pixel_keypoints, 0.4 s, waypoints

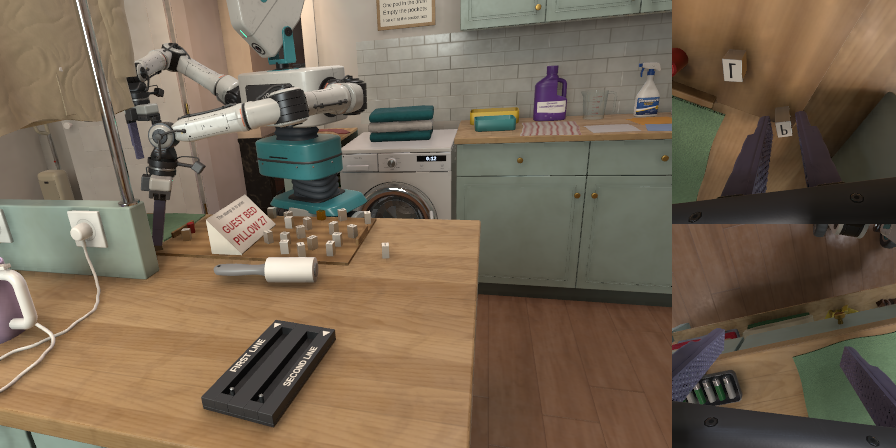R -603 -220 1528, 8 94 34, 79 15 -60, 128. L -449 35 1179, -17 95 26, 28 30 -91, 27. Base. Camera 433, -8 -94 -34

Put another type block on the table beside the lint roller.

R308342500 L325452501323523511323519491 B500500500
